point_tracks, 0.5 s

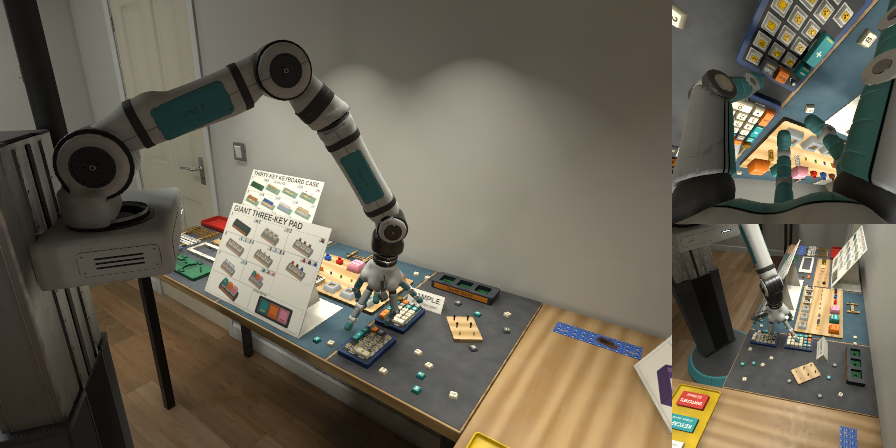R 105 218 1055, -8 87 49, -52 -46 72, 60, tips 0 -47 150, 113 -37 129, 20 27 147, -20 28 146, -113 -37 129. Base. Camera 644, -2 -94 -34
0: (381.9, 269.6, 0.996)
1: (384.8, 316.7, 1.026)
2: (366.6, 297.9, 1.084)
3: (0.000, -0.047, 0.150)
4: (0.113, -0.037, 0.129)
5: (0.020, 0.027, 0.147)
6: (-0.020, 0.028, 0.146)
7: (-0.113, -0.037, 0.129)
base: (0.000, 0.000, 0.000)

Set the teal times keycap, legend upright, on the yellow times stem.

0: (382.6, 270.0, 0.994)
1: (383.3, 314.9, 1.031)
2: (369.1, 300.2, 1.076)
3: (0.000, -0.027, 0.147)
5: (0.016, 0.022, 0.147)
6: (-0.017, 0.023, 0.147)
